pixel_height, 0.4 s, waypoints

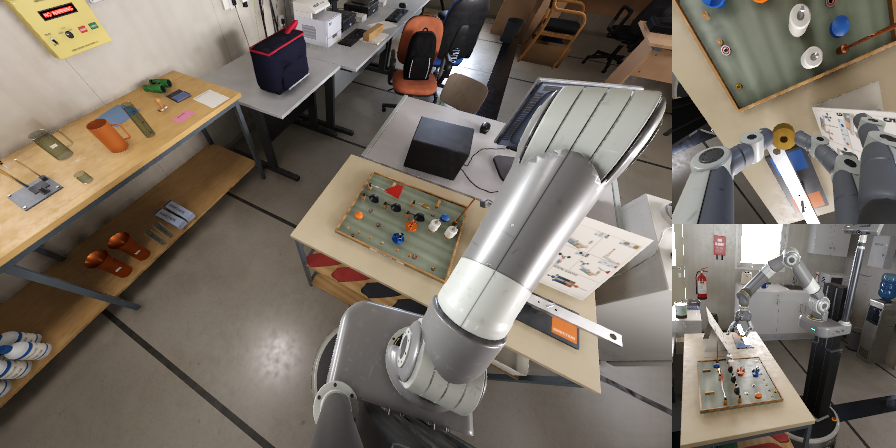R 540 728 383, 0 100 0, 82 0 57, 26, tips 0 -26 175, 30 98 175, 0 23 178, -30 96 176. Base. Camera 924, 0 85 53, 100 0 0

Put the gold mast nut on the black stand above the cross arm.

R507253196500443500485t500513495i500500500m500480492r500500500 B500500500
